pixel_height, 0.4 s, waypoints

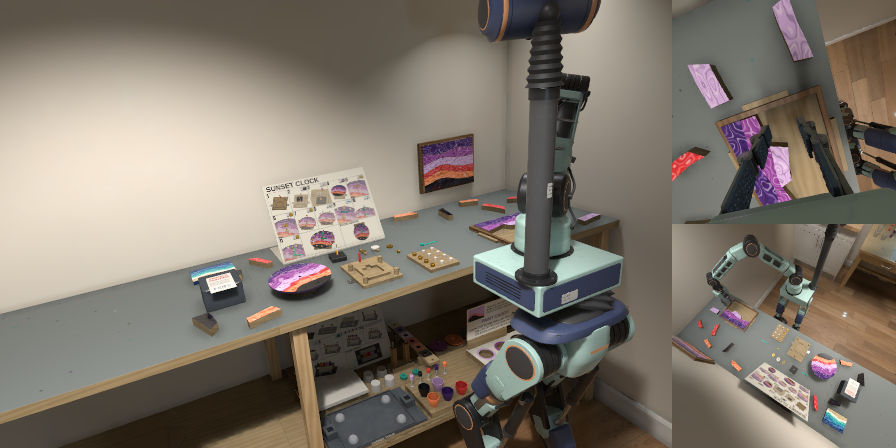R 742 566 1609, 0 100 0, 32 0 -95, 46. Base. Camera 648, -3 33 94, 99 11 0

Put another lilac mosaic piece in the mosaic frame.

R588204066499470500500 B500500500
